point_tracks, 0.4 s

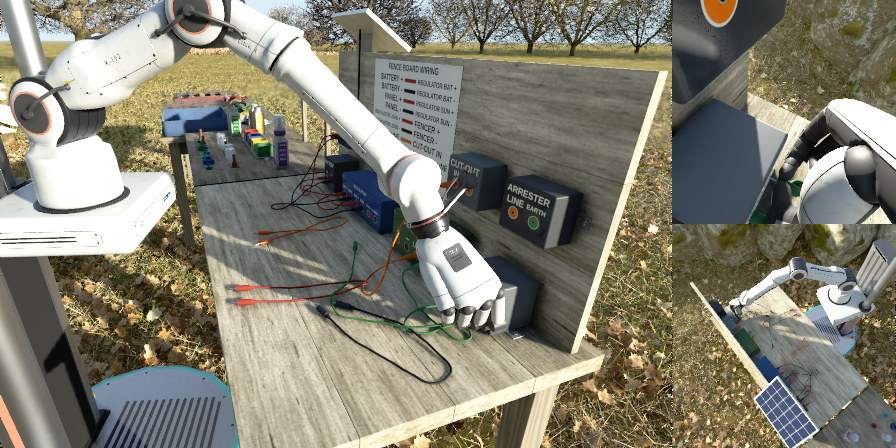R 253 172 748, 22 72 66, 41 54 -73, 0, tips 26 53 155, 26 78 157, 9 64 88, -14 62 78, -32 60 71. Base. Camera 495, 0 -91 -42
0: (471.5, 274.8, 0.669)
1: (468.0, 312.2, 0.755)
2: (475.1, 319.9, 0.740)
3: (0.026, 0.053, 0.155)
4: (0.026, 0.078, 0.157)
5: (0.009, 0.064, 0.088)
6: (-0.014, 0.062, 0.078)
7: (-0.032, 0.060, 0.071)
base: (0.000, 0.000, 0.000)

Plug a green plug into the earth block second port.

0: (475.0, 273.5, 0.671)
1: (471.3, 310.9, 0.757)
2: (478.5, 318.5, 0.742)
3: (0.030, 0.077, 0.141)
4: (0.031, 0.055, 0.141)
6: (-0.014, 0.062, 0.079)
7: (-0.031, 0.060, 0.072)
